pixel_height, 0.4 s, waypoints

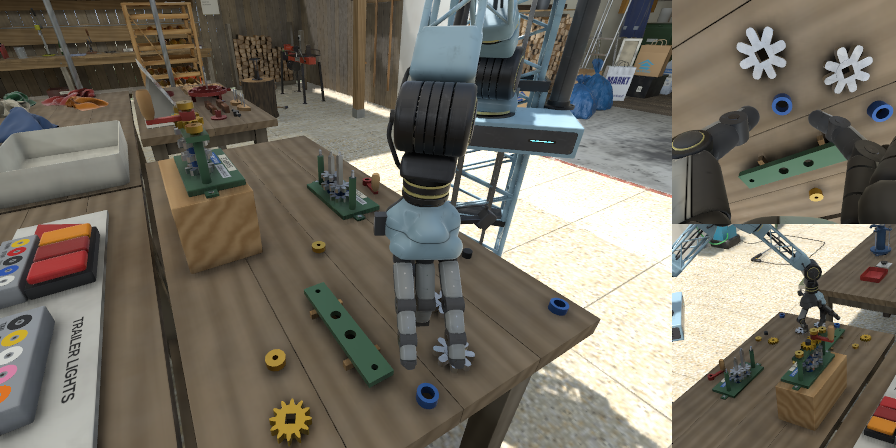R 112 382 406, 0 100 0, 2 0 -100, 57, tips 0 -41 175, 30 124 157, 0 39 178, -30 124 157. Base. Camera 436, -1 52 85, 100 2 0

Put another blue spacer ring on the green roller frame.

R409301039500500500492t500504500i500500500m500496500r500500500 B500500500
